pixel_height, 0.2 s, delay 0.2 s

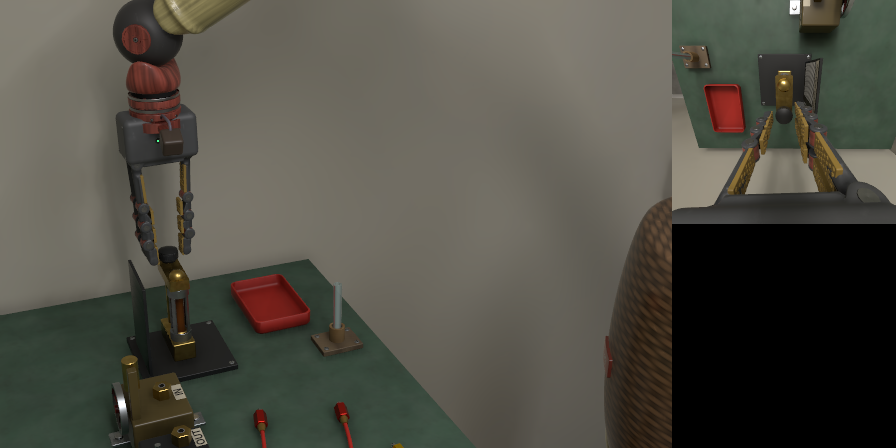R -218 499 1026, 1 100 0, -90 1 -44, 34. Camera 654, 1 42 91, 100 -1 0

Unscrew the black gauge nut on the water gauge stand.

R166241156501600500500
